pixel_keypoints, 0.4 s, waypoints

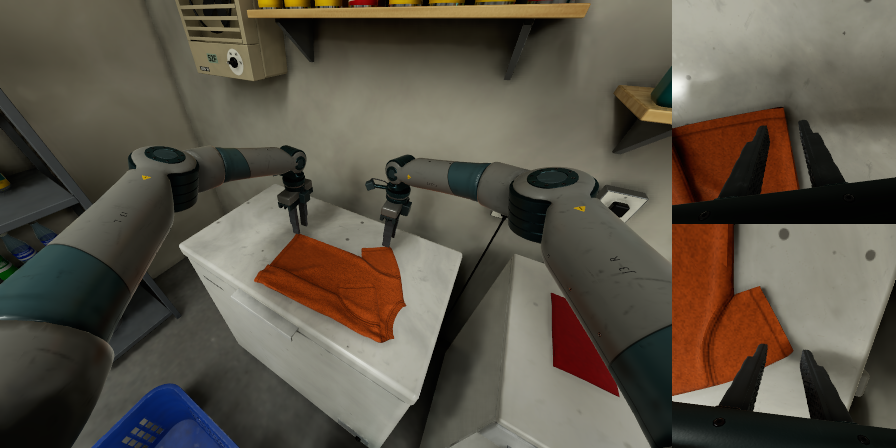R 181 49 830, 0 76 65, 49 -57 66, 42. L -129 9 878, 1 76 65, 48 -57 67, 38. Base. Head 9 40. Camera 631, 0 -76 -65

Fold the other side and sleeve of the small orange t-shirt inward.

R555494534 L460477533 B500500500 E500500
